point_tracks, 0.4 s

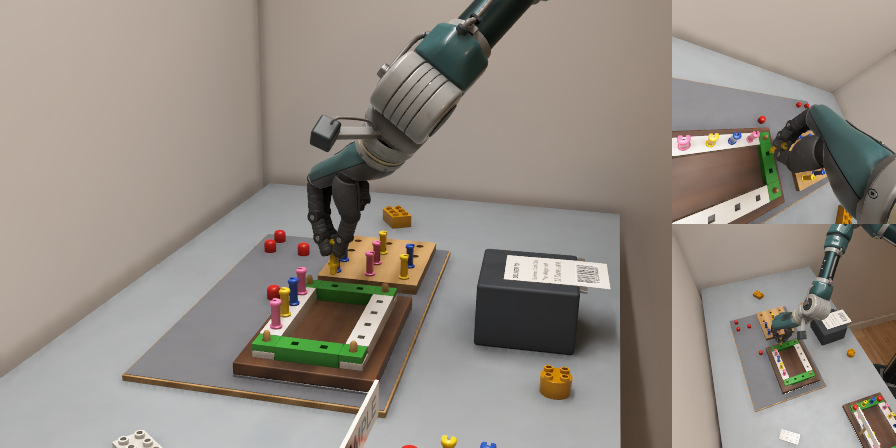R -1 24 998, -3 93 37, -62 -31 72, 0, tips 15 40 124, 24 52 125, 6 55 125, -10 43 56, -22 42 51. Base. Camera 443, 0 -95 -33
0: (336.9, 145.4, 0.953)
1: (339.4, 246.5, 0.991)
2: (328.9, 241.0, 1.005)
3: (0.015, 0.040, 0.124)
4: (0.024, 0.052, 0.125)
5: (0.006, 0.055, 0.125)
6: (-0.010, 0.043, 0.056)
7: (-0.022, 0.042, 0.051)
base: (0.000, 0.000, 0.000)

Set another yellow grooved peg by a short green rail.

0: (337.4, 152.5, 0.956)
1: (339.6, 253.1, 0.993)
2: (329.2, 247.5, 1.008)
3: (0.016, 0.047, 0.121)
4: (0.023, 0.049, 0.123)
5: (0.006, 0.051, 0.123)
7: (-0.021, 0.041, 0.051)
